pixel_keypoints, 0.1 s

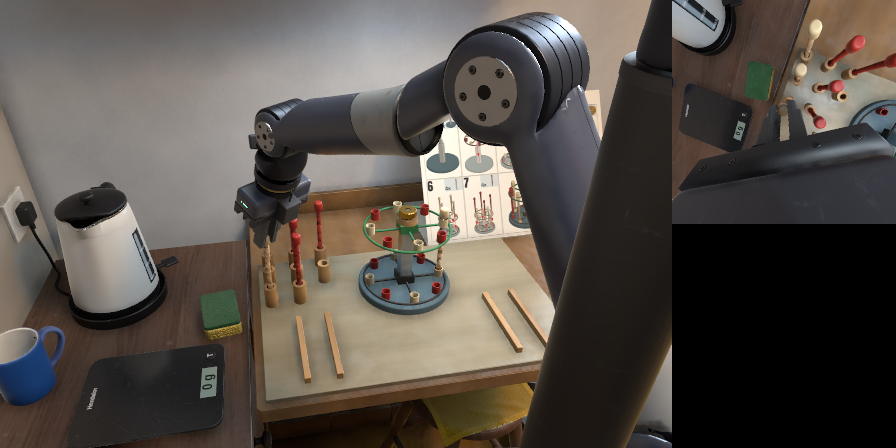R -117 21 850, -22 67 70, 70 -39 60, 14. Base. Camera 623, -2 -85 -53

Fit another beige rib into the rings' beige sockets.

R437407475422495483432487473
